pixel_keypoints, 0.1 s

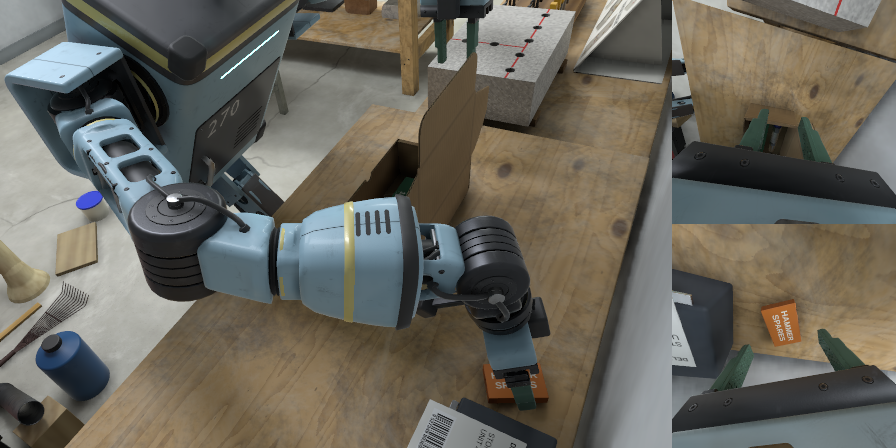R 229 176 633, 38 66 65, 5 -71 70, 90. L 215 -299 895, 15 78 61, 84 22 -49, 43. Base. Camera 658, -14 -70 -70

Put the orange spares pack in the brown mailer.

R662641521686769528670668510 B500500500
